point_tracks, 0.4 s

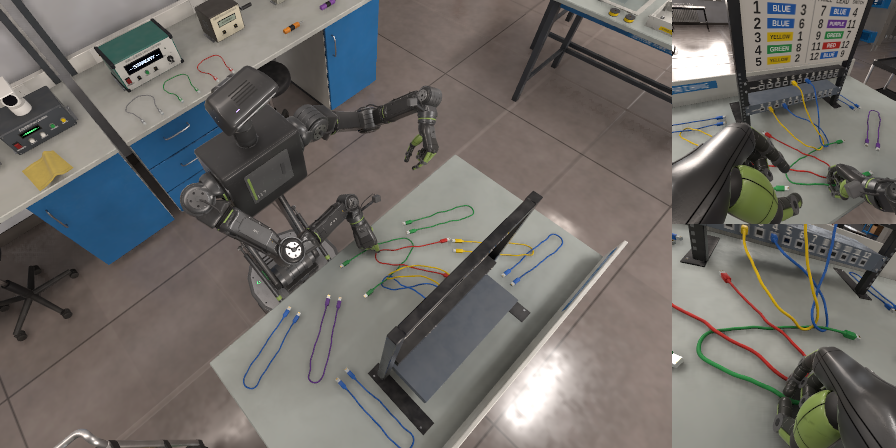R 156 79 1470, 37 38 85, 27 83 -49, 0, tips 18 44 106, 18 60 106, 7 45 62, -10 43 56, -22 42 51. L 260 -210 1295, -50 69 52, -54 -72 44, 14, tips 15 -27 124, 15 -67 126, 6 -43 74, -10 -41 66, -22 -40 59. Base. Camera 1322, -6 -49 -87
0: (365.6, 232.1, 1.369)
1: (374.1, 240.9, 1.475)
2: (375.7, 245.3, 1.466)
3: (0.018, 0.044, 0.106)
4: (0.018, 0.060, 0.106)
5: (0.007, 0.045, 0.062)
6: (-0.010, 0.043, 0.056)
7: (-0.022, 0.042, 0.051)
10: (432.5, 133.3, 1.233)
11: (407.4, 158.7, 1.303)
12: (413.6, 165.0, 1.288)
13: (0.015, -0.027, 0.124)
14: (0.015, -0.067, 0.126)
15: (0.006, -0.043, 0.074)
16: (-0.010, -0.041, 0.066)
17: (-0.022, -0.040, 0.059)
base: (0.000, 0.000, 0.000)

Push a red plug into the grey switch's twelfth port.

0: (365.6, 232.1, 1.369)
1: (373.8, 240.1, 1.477)
2: (376.1, 246.2, 1.463)
3: (0.017, 0.030, 0.107)
4: (0.018, 0.063, 0.107)
5: (0.007, 0.043, 0.073)
6: (-0.010, 0.041, 0.065)
7: (-0.021, 0.040, 0.057)
13: (0.015, -0.026, 0.124)
14: (0.015, -0.068, 0.126)
